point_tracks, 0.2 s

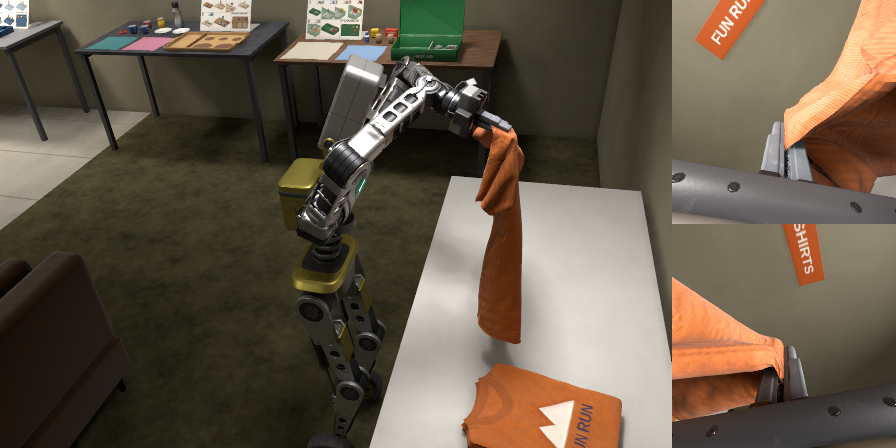R 389 -218 1362, 81 49 -31, 14 -68 -72, 3. L 471 -279 1666, 90 41 -13, -39 90 19, 3. Base. Camera 2133, -9 -82 -57
0: (457.9, 106.4, 1.399)
1: (501.8, 132.7, 1.370)
2: (505.2, 124.9, 1.354)
10: (462.2, 107.7, 1.681)
11: (499.9, 127.9, 1.668)
12: (503.4, 120.5, 1.664)
base: (0.000, 0.000, 0.000)

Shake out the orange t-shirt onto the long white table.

0: (453.6, 109.2, 1.388)
1: (498.8, 134.3, 1.364)
2: (502.0, 127.3, 1.350)
10: (463.8, 94.4, 1.672)
11: (502.0, 114.0, 1.660)
12: (505.2, 107.3, 1.653)
